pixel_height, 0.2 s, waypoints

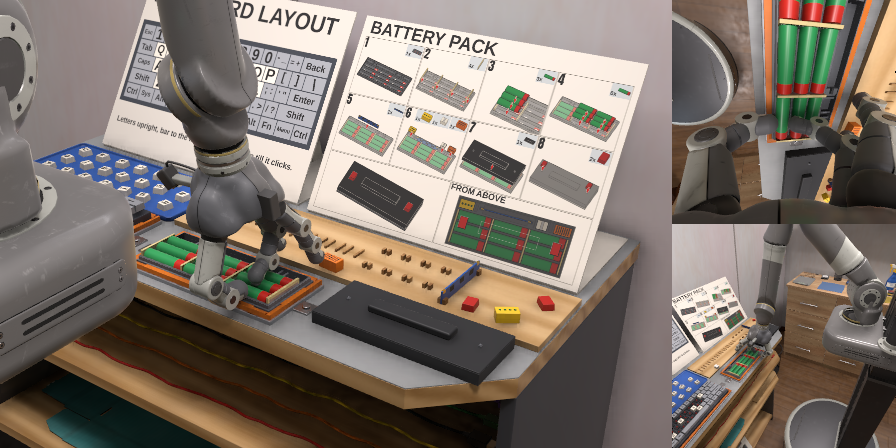R -96 565 991, 12 98 15, 55 -19 81, 12, tips 0 -20 158, 30 97 175, 0 16 160, -30 97 175. Base. Camera 589, 1 43 90, 100 -2 0

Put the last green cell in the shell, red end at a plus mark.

R248286025500500500504t500499500i500503498m500502500r500503498 B500500500
